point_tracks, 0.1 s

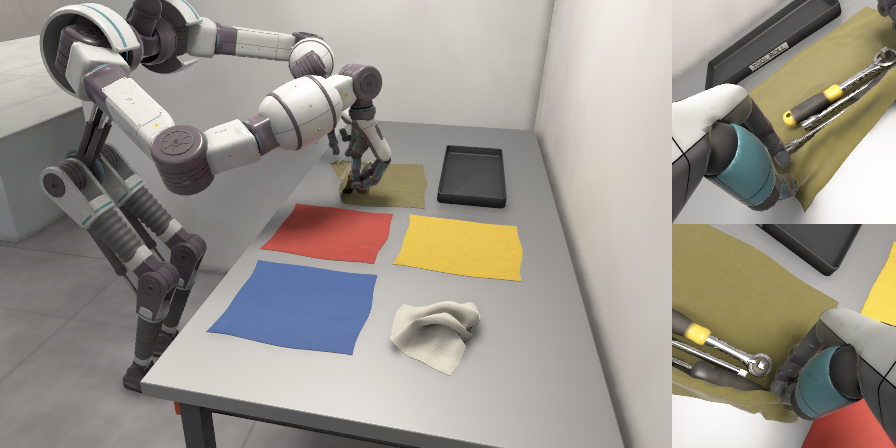R 49 -120 1419, -49 72 49, 84 54 5, 0, tips 19 63 148, 30 64 154, 4 69 155. L 19 -222 1643, -6 89 45, -98 -13 13, 4, tips 21 -41 153, 24 -76 155, 9 -55 93. Base. Camera 1435, 0 -90 -44
0: (378.4, 139.7, 1.360)
1: (350.6, 174.5, 1.418)
2: (357.1, 178.7, 1.419)
3: (0.019, 0.063, 0.148)
4: (0.030, 0.064, 0.154)
5: (0.004, 0.069, 0.155)
10: (344.0, 109.1, 1.589)
11: (337.4, 148.2, 1.644)
12: (345.3, 149.1, 1.641)
13: (0.021, -0.041, 0.153)
14: (0.024, -0.076, 0.155)
15: (0.009, -0.055, 0.093)
base: (0.000, 0.000, 0.000)

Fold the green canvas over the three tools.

0: (378.4, 139.6, 1.360)
1: (350.5, 174.5, 1.418)
2: (357.0, 178.7, 1.419)
3: (0.026, 0.082, 0.139)
4: (0.028, 0.044, 0.144)
5: (0.007, 0.055, 0.149)
10: (342.7, 109.8, 1.592)
11: (336.0, 148.9, 1.647)
12: (345.5, 149.8, 1.643)
13: (0.021, -0.038, 0.153)
14: (0.023, -0.078, 0.155)
15: (0.009, -0.054, 0.093)
